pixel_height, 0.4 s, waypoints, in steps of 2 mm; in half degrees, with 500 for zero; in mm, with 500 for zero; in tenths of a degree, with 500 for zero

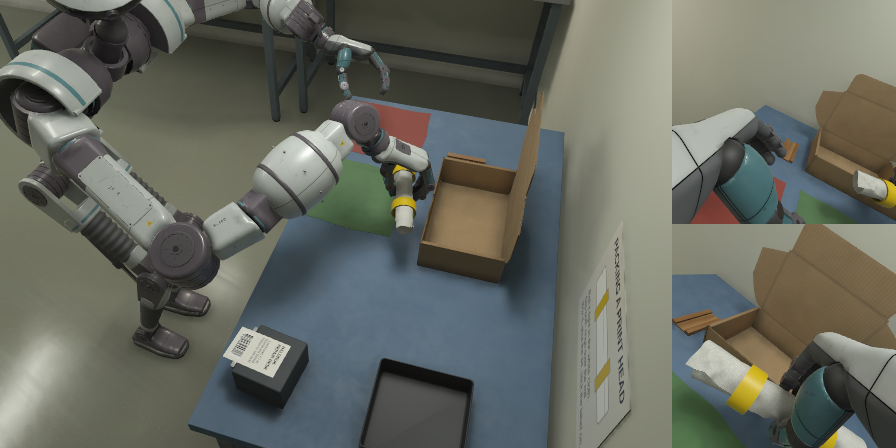R 164 947 984, 5 100 3, 100 -4 -8, 31, tips 20 28 154, 29 80 155, 6 80 155. L 77 887 1310, 24 64 -73, -95 -1 -32, 83, tips 21 -6 153, 30 -110 155, 5 -110 155. Base. Camera 1939, 0 74 68, 100 0 0

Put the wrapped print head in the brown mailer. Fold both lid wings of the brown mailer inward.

R474188498500522499486t503525494i500484495m500491496 L365088526500500500501t500500500i500501500m500500500 B500500500
